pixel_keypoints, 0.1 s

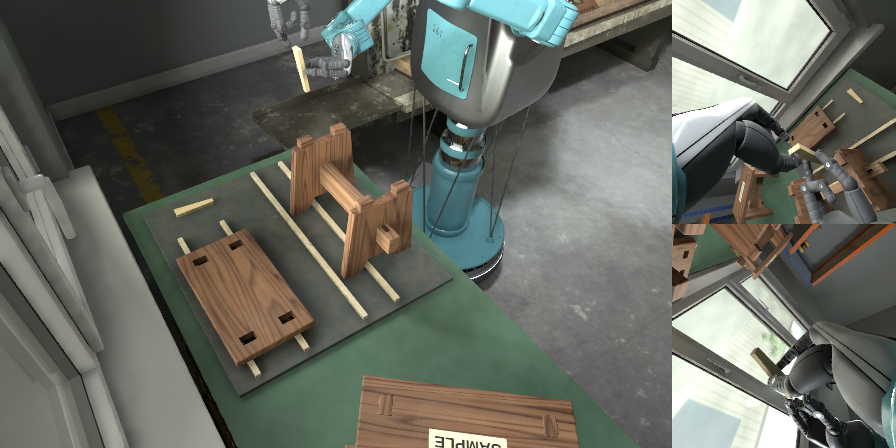R -61 -327 1128, -84 28 -46, 54 50 -68, 7, tips 16 29 125, 16 58 126, 6 44 67. L -83 -379 1082, 17 81 56, 77 -46 43, 15, tips 15 -26 125, 15 -67 126, 6 -43 74. Base. Camera 986, 0 -69 -73

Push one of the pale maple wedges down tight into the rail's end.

R517256500468267498473270502t500508498i501494498m500500500 L446146511468231510451240509t500500500i500500500m500500500 B500500500
